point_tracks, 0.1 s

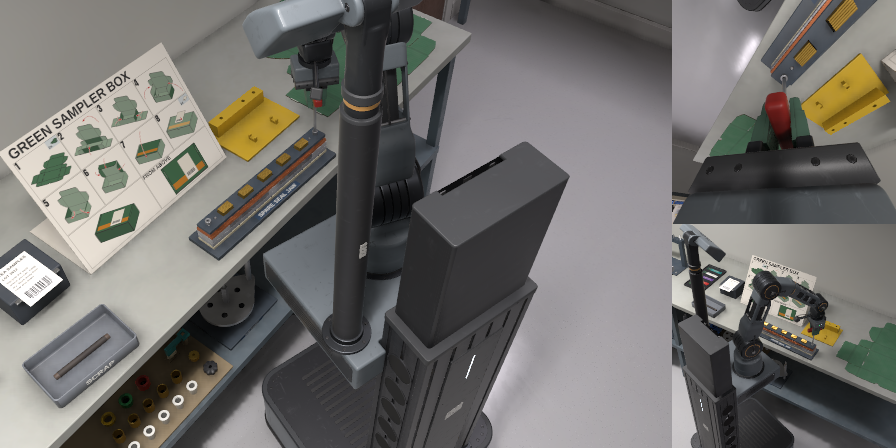R -47 -278 1509, -2 64 77, -97 17 -16, 17. Base. Camera 1168, 2 -63 -77
0: (313.7, 51.7, 1.416)
1: (322.1, 95.7, 1.512)
2: (305.7, 98.0, 1.506)
base: (0.000, 0.000, 0.000)

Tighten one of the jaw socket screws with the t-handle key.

0: (313.6, 51.1, 1.417)
1: (317.4, 94.6, 1.513)
2: (310.5, 98.4, 1.505)
